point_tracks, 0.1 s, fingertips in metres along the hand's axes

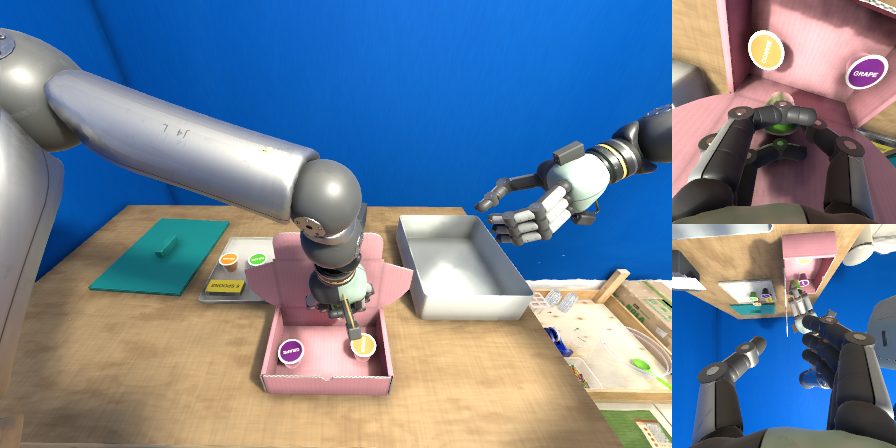R 261 -15 446, -82 46 34, 0 60 -80, 42, tips 0 -31 145, 23 29 147, 0 29 147, -23 29 147. L 9 154 521, 6 59 80, -98 19 -7, 41, tips 0 24 145, 23 18 116, 0 -35 147, -23 19 115. Base. Camera 555, 0 -81 -59
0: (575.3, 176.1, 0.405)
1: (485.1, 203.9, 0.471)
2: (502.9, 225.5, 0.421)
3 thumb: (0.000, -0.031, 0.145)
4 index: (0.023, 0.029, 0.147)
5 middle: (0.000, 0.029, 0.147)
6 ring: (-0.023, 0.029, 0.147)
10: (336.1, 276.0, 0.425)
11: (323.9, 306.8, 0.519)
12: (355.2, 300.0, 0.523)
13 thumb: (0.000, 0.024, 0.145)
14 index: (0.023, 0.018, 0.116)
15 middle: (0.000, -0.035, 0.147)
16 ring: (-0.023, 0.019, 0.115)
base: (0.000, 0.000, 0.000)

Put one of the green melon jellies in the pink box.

0: (575.5, 176.1, 0.405)
1: (485.2, 203.9, 0.471)
2: (503.1, 225.6, 0.421)
4 index: (0.023, 0.029, 0.146)
5 middle: (0.000, 0.029, 0.146)
6 ring: (-0.023, 0.029, 0.146)
10: (335.6, 281.8, 0.433)
11: (327.5, 310.2, 0.527)
12: (350.7, 305.1, 0.531)
13 thumb: (0.000, 0.021, 0.144)
14 index: (0.023, 0.019, 0.116)
15 middle: (0.000, -0.032, 0.147)
16 ring: (-0.023, 0.019, 0.116)
